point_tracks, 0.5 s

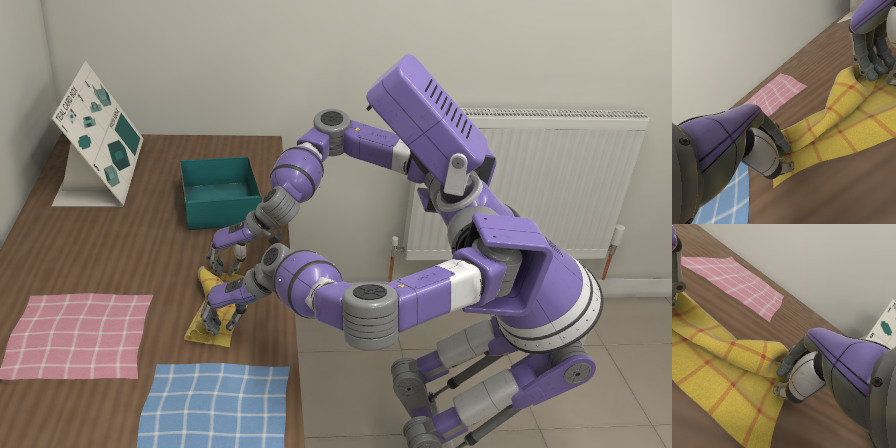R -265 112 1703, -18 83 53, -98 -15 -10, 11, tips 15 34 124, 21 60 125, 4 60 125, -12 60 122. L -244 216 1542, -18 83 53, 98 18 6, 10, tips 15 -34 124, 21 -59 125, 4 -59 125, -12 -60 122. Base. Camera 1051, 6 -84 -54
0: (229.5, 228.5, 1.639)
1: (230.8, 270.8, 1.704)
2: (217.8, 268.9, 1.701)
3: (0.015, 0.034, 0.124)
4: (0.021, 0.060, 0.125)
5: (0.004, 0.060, 0.125)
6: (-0.012, 0.060, 0.122)
10: (228.3, 279.5, 1.478)
11: (229.4, 324.1, 1.543)
12: (215.6, 321.7, 1.541)
13: (0.015, -0.034, 0.124)
14: (0.021, -0.059, 0.125)
15: (0.004, -0.059, 0.125)
16: (-0.012, -0.060, 0.122)
base: (0.000, 0.000, 0.000)

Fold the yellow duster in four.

0: (227.7, 231.2, 1.640)
1: (226.6, 273.1, 1.705)
2: (213.9, 270.7, 1.701)
4: (0.021, 0.059, 0.126)
5: (0.004, 0.059, 0.125)
10: (227.0, 282.7, 1.479)
11: (225.6, 326.7, 1.544)
12: (211.9, 323.6, 1.542)
13: (0.014, -0.034, 0.124)
